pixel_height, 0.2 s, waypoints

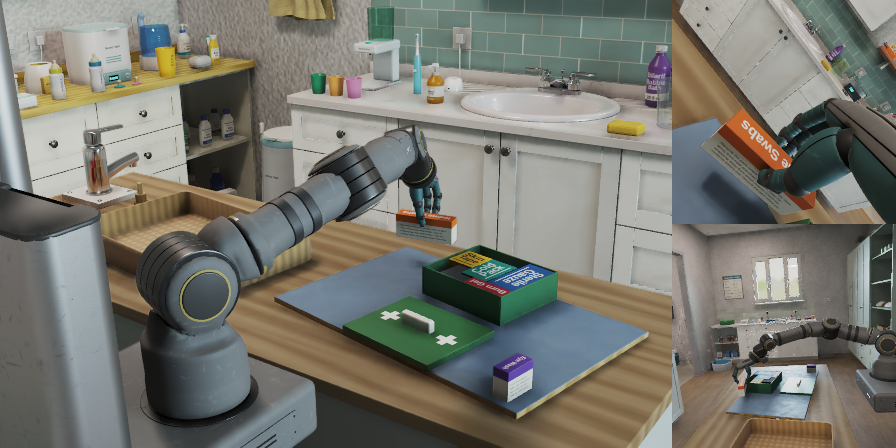R 153 547 1537, 7 99 13, 45 -15 88, 23, tips 13 20 105, 18 56 105, 3 56 105. Base. Camera 657, -1 34 94, 100 3 0

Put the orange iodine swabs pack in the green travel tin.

R446207135500514500485t500506499i500497499m500497499
